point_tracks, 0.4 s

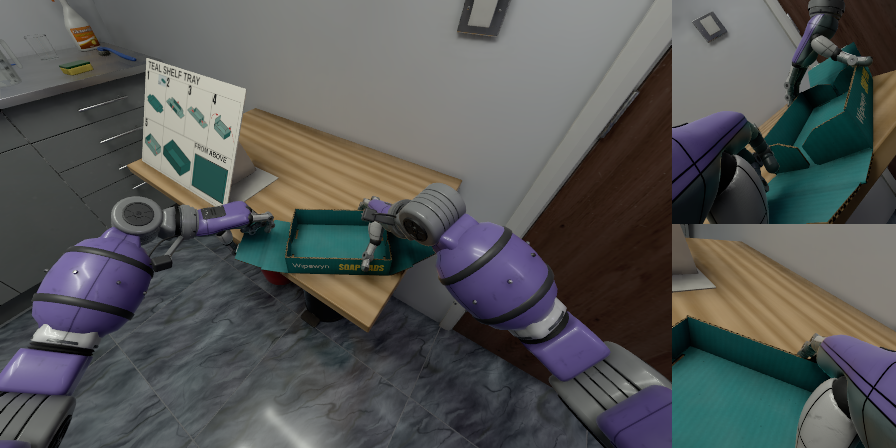R 58 33 577, -34 64 68, 3 -72 69, 96, tips 19 -37 107, 21 129 107, 4 129 109, -12 131 105. L -170 36 588, 38 48 79, -79 61 1, 28, tips 16 -17 107, 16 -77 108, 6 -44 74, -10 -40 66. Base. Head 0 46. Camera 475, 0 -70 -72
0: (387.6, 199.2, 0.495)
1: (362.6, 259.6, 0.537)
2: (360.3, 219.1, 0.617)
3: (0.019, -0.037, 0.107)
4: (0.021, 0.129, 0.107)
5: (0.004, 0.129, 0.109)
6: (-0.012, 0.131, 0.105)
10: (219.6, 211.4, 0.493)
11: (250.0, 245.7, 0.588)
12: (267.1, 232.5, 0.588)
13: (0.016, -0.017, 0.107)
14: (0.016, -0.077, 0.108)
15: (0.006, -0.044, 0.074)
16: (-0.010, -0.040, 0.066)
base: (0.000, 0.000, 0.000)
head: (0.000, 0.803)

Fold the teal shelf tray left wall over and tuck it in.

0: (386.5, 203.6, 0.500)
1: (361.9, 262.7, 0.544)
2: (359.7, 221.7, 0.623)
3: (0.015, -0.032, 0.110)
4: (0.021, 0.126, 0.109)
5: (0.004, 0.128, 0.110)
6: (-0.012, 0.128, 0.106)
10: (231.0, 193.0, 0.461)
11: (260.8, 232.5, 0.556)
12: (278.9, 218.8, 0.556)
14: (0.016, -0.076, 0.107)
15: (0.007, -0.044, 0.074)
